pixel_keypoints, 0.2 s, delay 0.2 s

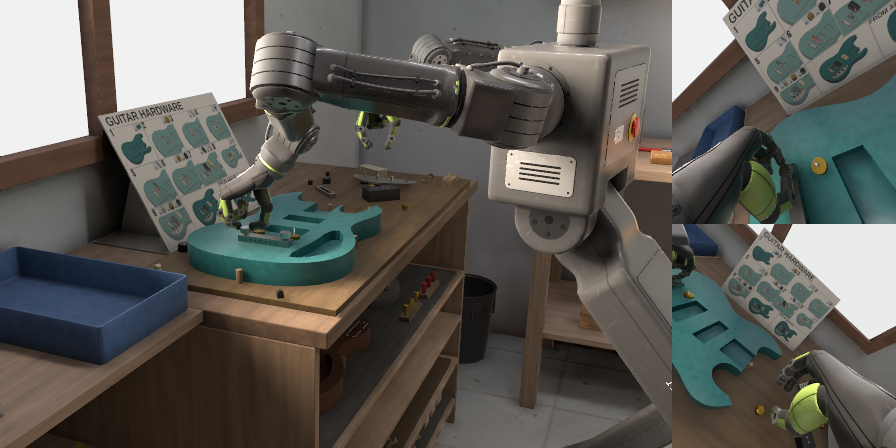R 93 -177 1653, -2 96 28, -96 -10 27, 27, tips 15 26 124, 24 68 125, 6 68 125, -10 40 66, -21 39 60. L -170 15 1397, -1 96 28, 98 6 -19, 5, tips 18 -32 107, 18 -61 108, 7 -44 64, -10 -41 57, -21 -41 52. Base. Camera 496, 1 -96 -29

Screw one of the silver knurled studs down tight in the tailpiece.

R543296500552379499529377500t500500500i500500500m500500500r500500499l500500500 L406418500411513496405510504t500492496i501508496m500499499r500498499l500499499 B500500500
